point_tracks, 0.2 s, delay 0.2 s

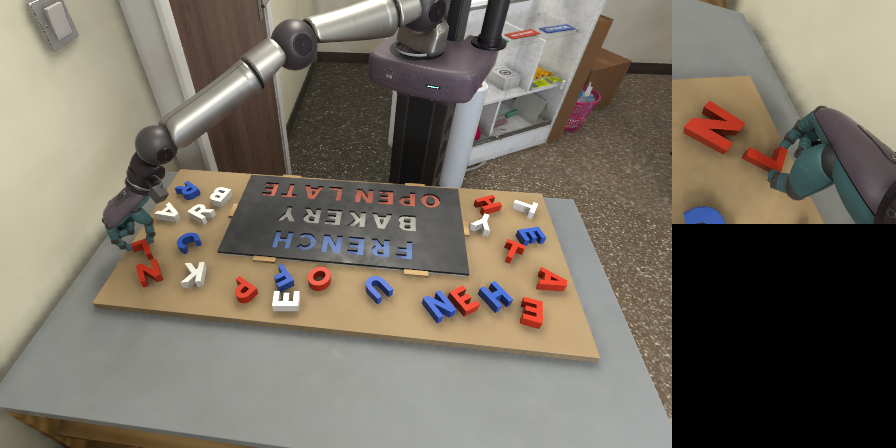R -439 41 872, 2 70 71, -88 35 -32, 17, tips 15 24 124, 15 67 125, 6 44 72, -10 40 64, -21 39 58. Base. Camera 682, -2 -70 -71
0: (113.9, 201.0, 0.787)
1: (145.3, 238.3, 0.878)
2: (128.1, 244.4, 0.866)
3: (0.015, 0.024, 0.124)
4: (0.015, 0.067, 0.125)
5: (0.006, 0.044, 0.072)
6: (-0.010, 0.040, 0.064)
7: (-0.021, 0.039, 0.058)
base: (0.000, 0.000, 0.000)

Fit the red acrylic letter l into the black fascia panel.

0: (124.7, 184.2, 0.770)
1: (151.8, 225.1, 0.859)
2: (141.7, 228.3, 0.853)
3: (0.016, 0.036, 0.121)
4: (0.016, 0.056, 0.123)
5: (0.006, 0.044, 0.069)
6: (-0.010, 0.040, 0.060)
7: (-0.021, 0.040, 0.054)
